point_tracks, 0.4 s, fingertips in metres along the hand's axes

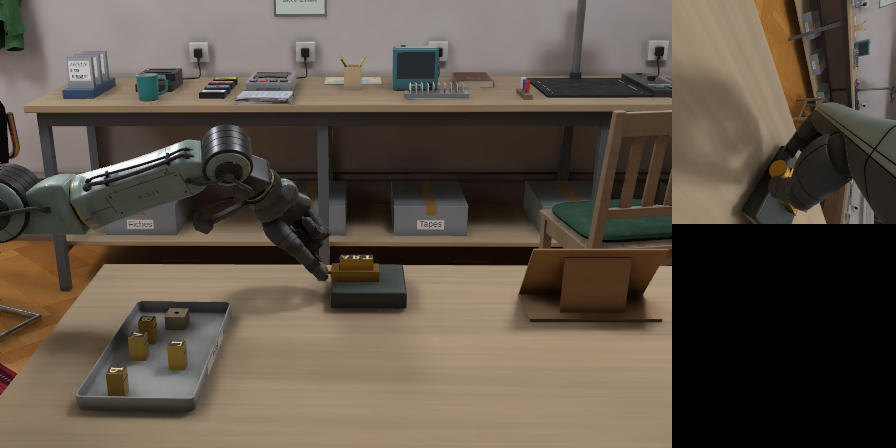R -27 72 1304, 62 78 10, 3 -16 99, 10, tips 19 35 148, 21 75 150, 8 53 77, -13 50 69. Base. Camera 550, -1 -94 -33
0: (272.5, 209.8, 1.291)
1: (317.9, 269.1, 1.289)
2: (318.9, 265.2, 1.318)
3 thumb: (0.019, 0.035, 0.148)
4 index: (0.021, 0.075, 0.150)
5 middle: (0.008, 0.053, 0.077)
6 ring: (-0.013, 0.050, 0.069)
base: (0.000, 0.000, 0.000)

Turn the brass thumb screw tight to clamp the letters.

0: (270.7, 216.1, 1.260)
1: (318.2, 271.2, 1.293)
2: (318.8, 264.9, 1.310)
3 thumb: (0.021, 0.052, 0.144)
4 index: (0.024, 0.057, 0.144)
5 middle: (0.008, 0.054, 0.076)
6 ring: (-0.013, 0.051, 0.067)
